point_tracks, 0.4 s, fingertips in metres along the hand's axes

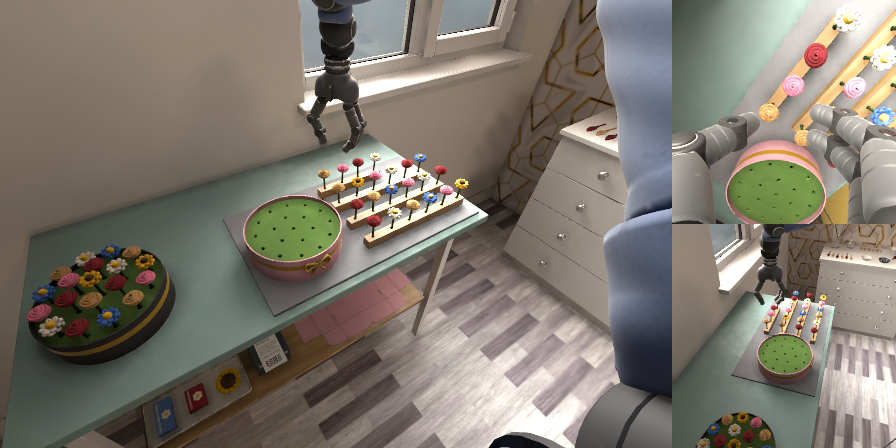R -1 -227 848, -2 73 68, 92 29 -28, 52, tips 0 -38 177, 15 36 178, -15 36 178. Base. Camera 596, 0 -73 -68
0: (335.6, 94.1, 0.766)
1: (322.8, 136.2, 0.858)
2: (347.1, 141.8, 0.838)
3 thumb: (0.000, -0.038, 0.177)
4 index: (0.015, 0.036, 0.178)
5 middle: (-0.015, 0.036, 0.178)
base: (0.000, 0.000, 0.000)

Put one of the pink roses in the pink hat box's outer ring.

0: (343.0, 102.1, 0.795)
1: (330.8, 142.1, 0.888)
2: (354.1, 147.6, 0.865)
